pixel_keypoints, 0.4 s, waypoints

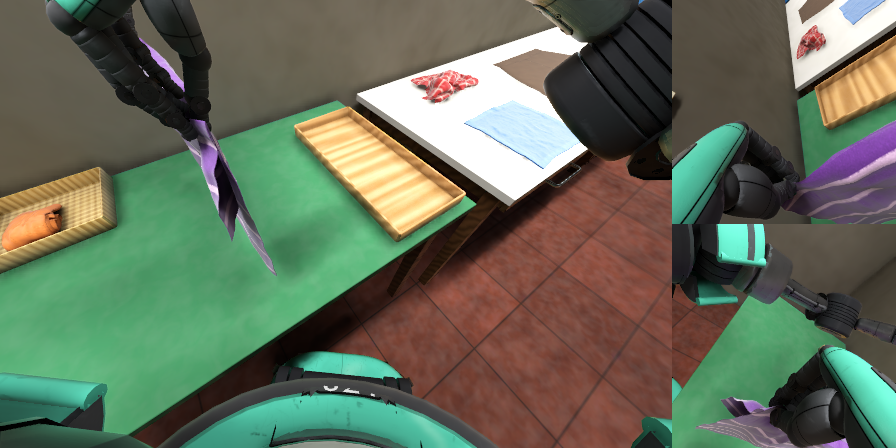R -138 -95 208, 1 58 81, -89 37 -26, 0, tips 14 38 124, 21 50 125, 4 47 126, -12 47 122, -28 49 110. L -363 -338 383, 0 46 89, -65 68 -35, 0, tips 15 -43 123, 22 -51 126, 5 -47 125, -12 -47 122, -27 -49 110. Base. Head 5 47. Camera 475, -1 -58 -82

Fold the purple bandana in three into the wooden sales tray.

R232085514367341507345349507t507541476i497475487m502488493r500501500l500501500 L211090505285207504296201504t506462476i496524487m500513492r500499500l500499500 B537459492 E501499
